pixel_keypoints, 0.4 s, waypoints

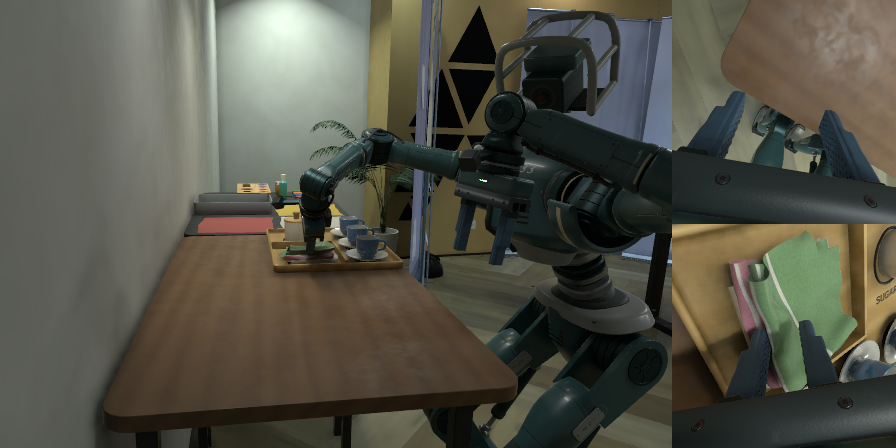R -68 50 1312, -12 67 73, -13 -74 66, 27. L 221 40 802, -19 97 17, -50 -25 83, 66. Base. Camera 1185, 2 -98 -21

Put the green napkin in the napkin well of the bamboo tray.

R477456480475522474472502477 L659424500 B500500500
